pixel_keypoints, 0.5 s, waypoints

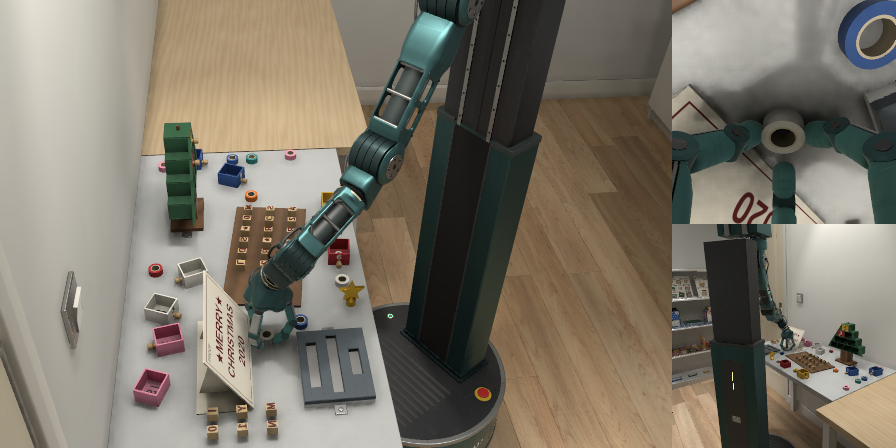R -149 237 1586, -12 87 48, 62 45 -65, 32, tips 0 -26 151, 22 12 151, -19 11 150. Base. Camera 1228, 4 -76 -64

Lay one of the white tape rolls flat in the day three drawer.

R433597499423660495432673503t500506498i494496498m505497499 B500500500
